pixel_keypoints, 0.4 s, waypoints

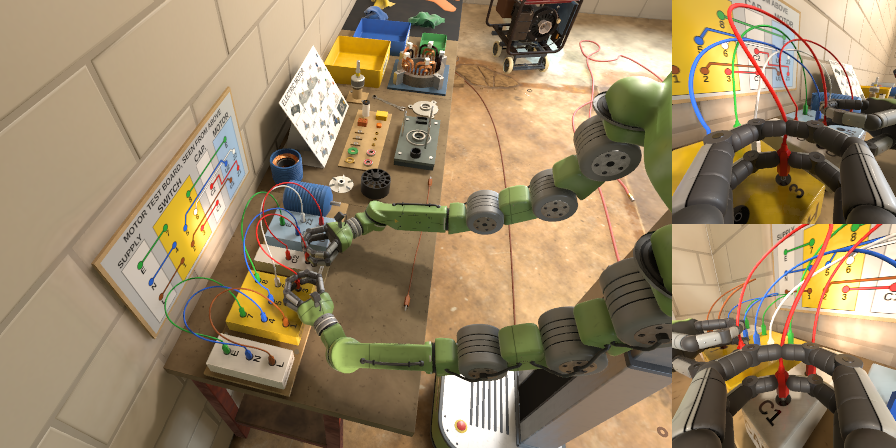R -90 83 1157, -86 43 -30, -52 -65 56, 0, tips 19 -8 131, 18 4 131, -18 10 130, -18 -14 131. L -110 145 1099, -52 -65 55, 86 -40 33, 0, tips 19 6 131, 18 -4 130, -18 -11 129, -18 12 129. Base. Camera 1042, -1 -65 -76

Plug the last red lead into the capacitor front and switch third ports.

R503515502469546503466539503t500524479i500465462m500466468r500536466 L480630504462577505456582505t500476477i500534465m500533470r500466470 B500500500
